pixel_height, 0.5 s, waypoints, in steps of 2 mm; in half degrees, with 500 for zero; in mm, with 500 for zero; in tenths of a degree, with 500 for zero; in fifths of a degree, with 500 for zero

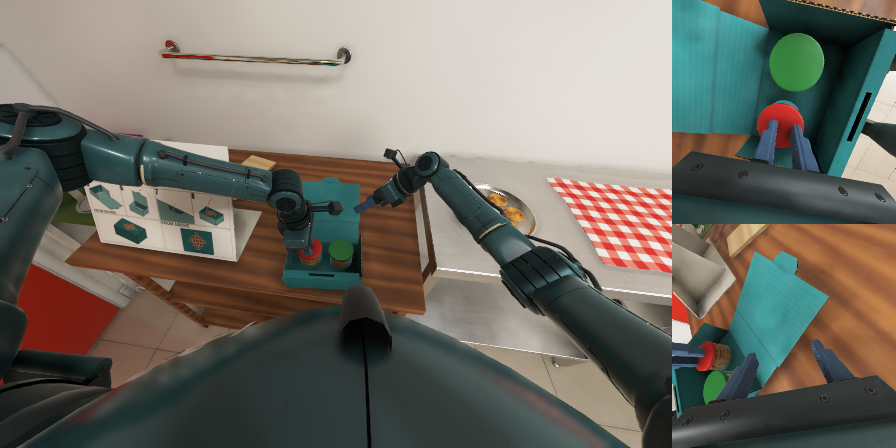R 86 481 482, -67 73 16, 52 30 80, 74. L -70 487 335, 10 99 10, -6 11 -99, 20. Base. Head 5 50. Camera 1356, 0 77 64, 100 0 0

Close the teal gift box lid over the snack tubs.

R354205426500499499497 L308247431501499499500 B500500500
